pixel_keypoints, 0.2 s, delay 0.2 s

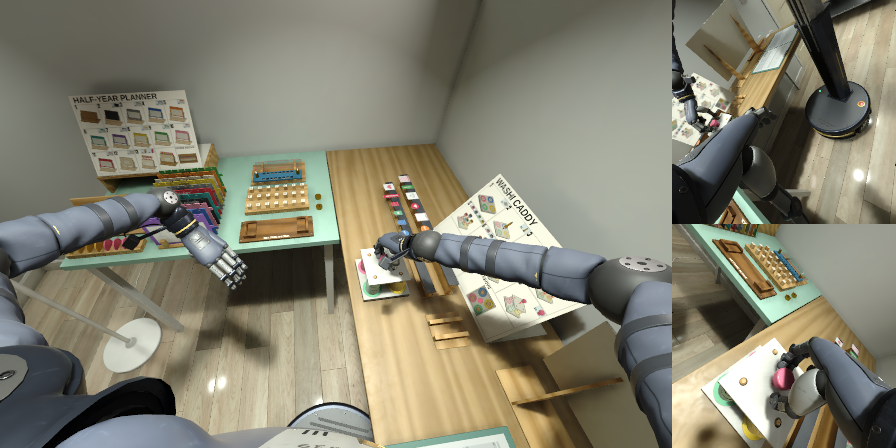R 151 112 795, 1 65 76, -44 -68 59, 37, tips 15 21 124, 24 72 125, 6 73 125, -10 40 66, -22 39 60. L -325 130 712, 0 64 77, -83 -43 36, 96, tips 15 34 108, 21 -127 110, 4 -128 111, -12 -128 107, -30 -123 86. Base. Head 12 50. Camera 799, 0 -64 -77

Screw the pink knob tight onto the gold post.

R555515500555558508542544494t500500500i500500500m500499500r500500500l500500500 L363532500t500500501i500499500m500500500r500499500l501500500 B500500500
